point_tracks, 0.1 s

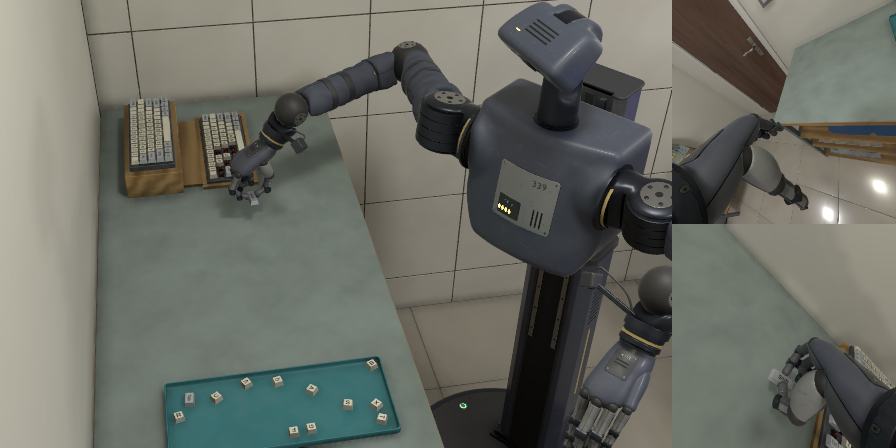R -187 -57 2098, 0 80 60, -93 22 -30, 4, tips 18 33 107, 18 59 108, 7 45 63, -10 42 56, -22 42 51. L 374 289 1378, -1 80 61, 68 -44 59, 96, tips 15 12 123, 21 -106 124, 4 -106 125, -13 -107 122, -28 -104 102. Base. Camera 1284, 1 -80 -61
0: (247.6, 151.8, 2.026)
1: (255.6, 196.3, 2.102)
2: (245.3, 198.6, 2.095)
3: (0.018, 0.033, 0.107)
4: (0.018, 0.059, 0.108)
5: (0.007, 0.045, 0.063)
6: (-0.010, 0.042, 0.056)
7: (-0.022, 0.042, 0.051)
10: (607.2, 363.2, 1.305)
11: (612.5, 399.3, 1.412)
12: (571.3, 444.6, 1.344)
13: (0.015, 0.012, 0.123)
14: (0.021, -0.106, 0.124)
15: (0.004, -0.106, 0.125)
16: (-0.013, -0.107, 0.122)
17: (-0.028, -0.104, 0.102)
base: (0.000, 0.000, 0.000)

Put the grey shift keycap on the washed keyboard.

0: (242.3, 138.9, 2.069)
1: (249.6, 183.3, 2.144)
2: (241.0, 184.9, 2.139)
3: (0.019, 0.040, 0.103)
4: (0.019, 0.052, 0.105)
6: (-0.011, 0.042, 0.056)
10: (607.1, 362.9, 1.305)
11: (612.4, 399.2, 1.412)
12: (571.2, 444.3, 1.343)
